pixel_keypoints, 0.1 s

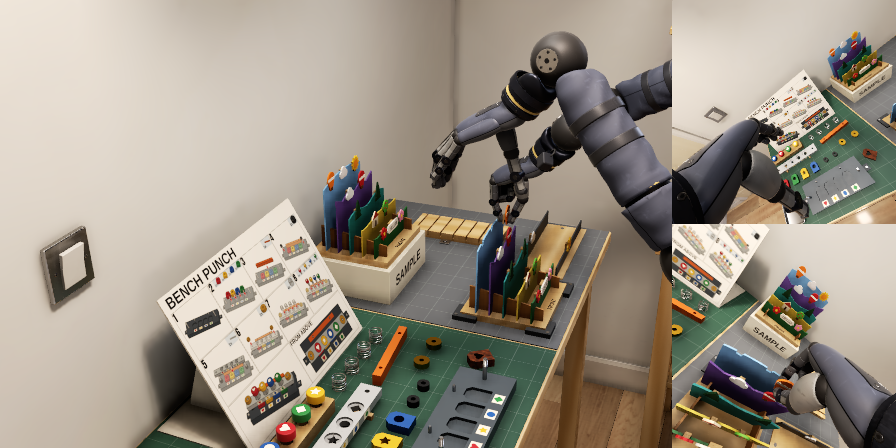R 344 -15 1742, 1 89 46, -89 -20 41, 0, tips 15 37 124, 16 57 125, 6 45 63, -10 42 56, -22 42 51. L 215 -63 1274, 4 90 43, 89 16 -42, 96, tips 15 12 123, 21 -106 124, 4 -106 125, -13 -107 122, -28 -104 102. Base. Camera 929, -4 -90 -43

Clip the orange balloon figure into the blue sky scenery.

R660413478660497479650494479t501511496i501490496m500500500r499500501l500500500 L646319500
